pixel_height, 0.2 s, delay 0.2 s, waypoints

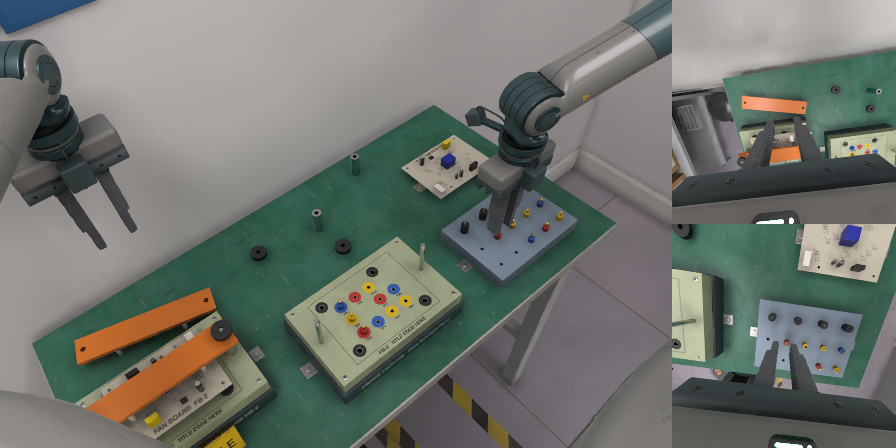R 239 740 598, -1 100 -1, 79 1 61, 20. L -361 558 469, 0 100 0, 79 0 61, 35. Base. Camera 819, -6 77 64, 100 7 0

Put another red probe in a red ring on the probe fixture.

R498231043501500499501 L112230260500500500500 B500499500
